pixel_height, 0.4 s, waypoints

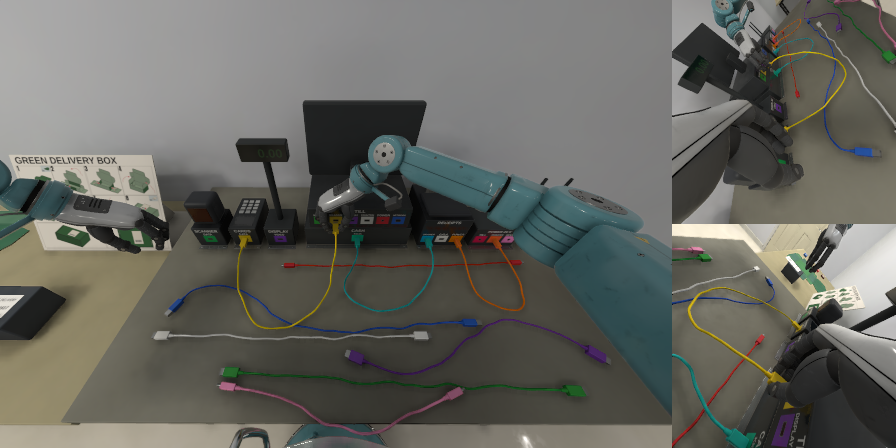R -1 406 384, 0 100 4, -100 0 0, 11, tips 15 34 124, 21 59 126, 4 60 125. L -394 365 293, -4 99 9, -94 0 -35, 28, tips 15 -25 124, 21 -69 126, 4 -68 126. Base. Head 0 46. Camera 519, 0 72 70, 100 0 0

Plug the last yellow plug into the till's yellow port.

R335224112501504500489t502520493i499487494m500494497 L146245153500500500501t500499500i500501500m500501500 E500500
